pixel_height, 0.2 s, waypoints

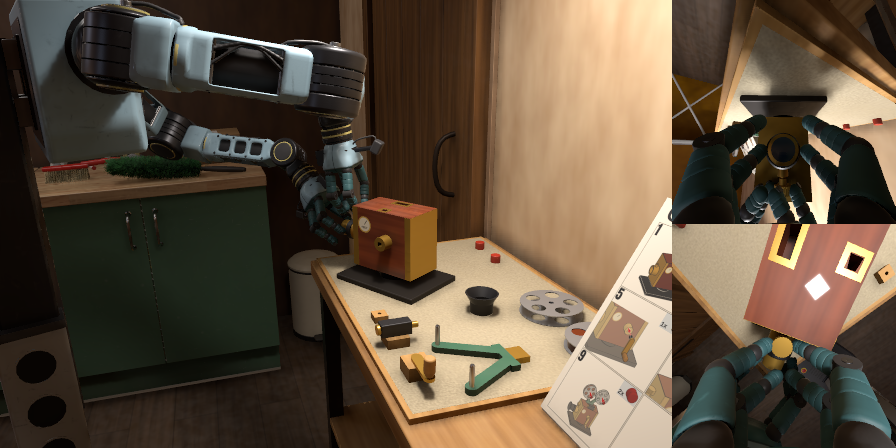R 17 312 1074, 16 99 -7, -41 0 -91, 17, tips 20 -18 132, 19 15 131, -19 9 129, -19 -9 129. L 2 372 1103, 54 64 -55, 71 0 70, 36, tips 19 26 131, 19 -26 131, -19 -26 131, -19 27 131. Base. Camera 456, -1 31 95, 100 5 0

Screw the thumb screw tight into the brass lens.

R350206145500500500484t499506498i500496499m500500500r500499500 L345230085500499501501t500500500i500500500m500502500r500500500 B500500500
